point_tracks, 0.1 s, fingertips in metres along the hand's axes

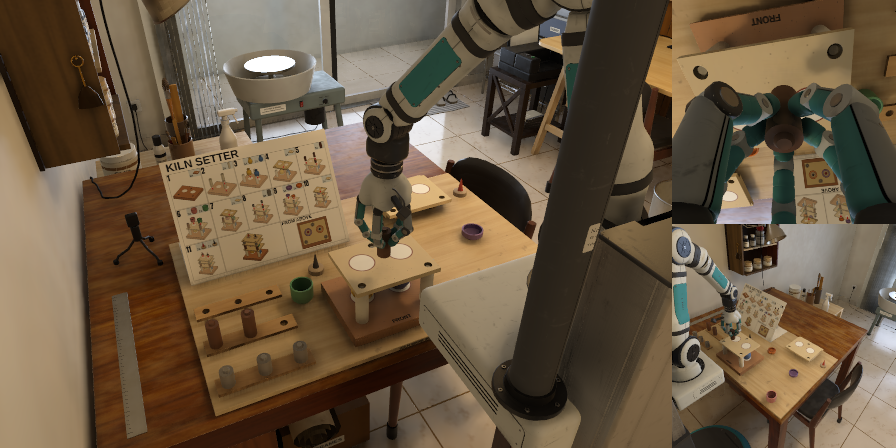R 97 25 1075, 2 82 57, -77 -35 53, 21, tips 0 -19 146, 18 -6 146, 11 15 146, -11 15 146, -18 -6 146. Base. Camera 860, -4 -82 -57
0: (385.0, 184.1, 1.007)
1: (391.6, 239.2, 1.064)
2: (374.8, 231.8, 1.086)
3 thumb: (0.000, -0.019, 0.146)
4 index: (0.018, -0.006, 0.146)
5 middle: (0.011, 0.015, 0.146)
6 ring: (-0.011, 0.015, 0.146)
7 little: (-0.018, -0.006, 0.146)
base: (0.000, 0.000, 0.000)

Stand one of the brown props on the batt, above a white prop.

0: (411.4, 179.4, 1.009)
1: (414.0, 233.2, 1.071)
2: (402.8, 228.5, 1.085)
3 thumb: (0.000, -0.003, 0.137)
4 index: (-0.005, 0.001, 0.132)
5 middle: (-0.002, -0.004, 0.132)
6 ring: (0.003, -0.004, 0.131)
7 little: (0.004, 0.001, 0.132)
